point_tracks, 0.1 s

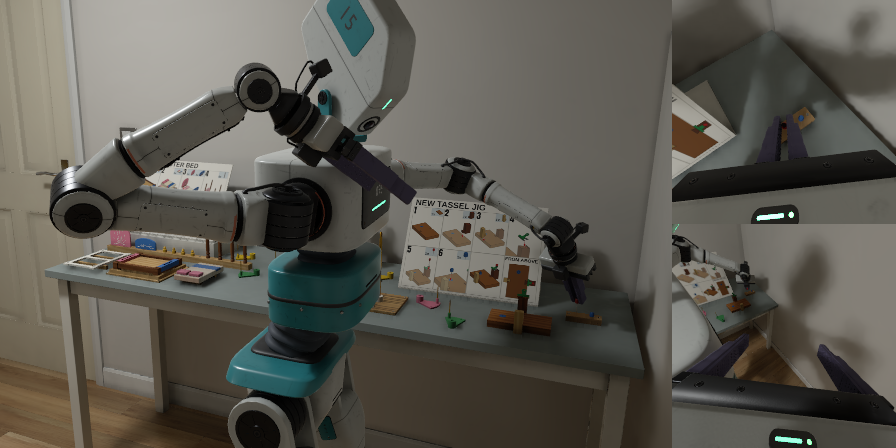R 79 -59 949, 74 53 42, 37 20 -91, 128. L 662 201 1617, 44 70 56, 65 19 -74, 10. Base. Camera 1435, 1 -97 -24
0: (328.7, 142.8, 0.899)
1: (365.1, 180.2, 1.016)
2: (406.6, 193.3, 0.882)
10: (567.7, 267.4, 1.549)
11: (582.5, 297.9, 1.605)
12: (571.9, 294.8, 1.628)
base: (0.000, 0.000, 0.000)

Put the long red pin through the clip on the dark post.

0: (328.7, 142.7, 0.899)
1: (365.1, 180.1, 1.016)
2: (406.6, 193.2, 0.882)
10: (564.6, 262.2, 1.546)
11: (577.7, 292.5, 1.606)
12: (570.6, 290.5, 1.621)
